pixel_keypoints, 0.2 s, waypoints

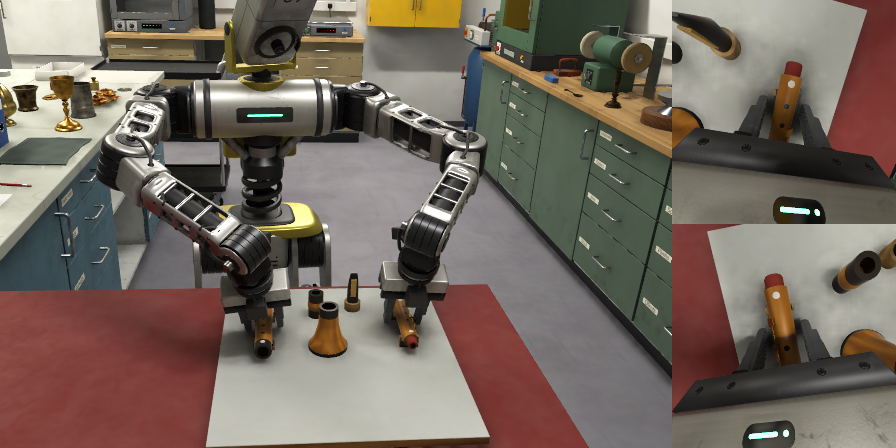R -128 173 1131, 5 64 76, 99 -12 4, 45. L 122 168 1166, -12 73 68, 99 5 11, 46. Camera 643, 3 -92 -39

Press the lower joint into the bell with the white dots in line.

R418587500409648500445641500 L578570501
